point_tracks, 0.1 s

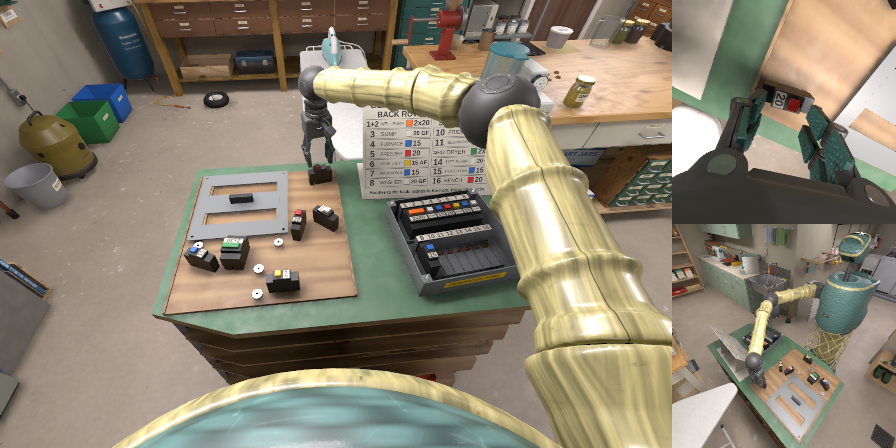R -56 -214 976, 0 67 75, -95 22 -20, 54. Base. Head -1 48. Camera 1563, 0 -67 -74
0: (315.7, 121.4, 0.887)
1: (328.6, 153.8, 0.984)
2: (306.1, 157.9, 0.968)
base: (0.000, 0.000, 0.000)
head: (-0.019, 0.839)

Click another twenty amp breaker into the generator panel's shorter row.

0: (316.2, 127.0, 0.900)
1: (328.8, 158.5, 0.997)
2: (306.6, 162.6, 0.982)
